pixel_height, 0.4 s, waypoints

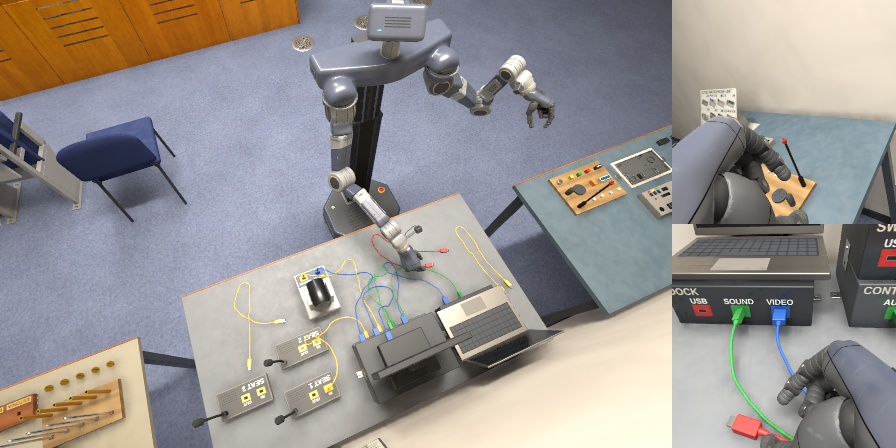R 377 1421 480, 60 79 10, 17 0 -99, 17, tips 15 24 124, 15 69 125, 6 43 74, -10 40 66, -21 39 60. L 765 999 886, 20 88 -43, -90 34 28, 17, tips 15 -24 124, 16 -69 125, 6 -44 74, -10 -40 66, -21 -39 59. Base. Camera 1477, 0 90 43, 100 0 0

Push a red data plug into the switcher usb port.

R422263046500501500499t500500500i500499500m500500500r500500500l500500500 L538123477500500500501t500500500i500500500m500500500r500500500l500499500 B500500500
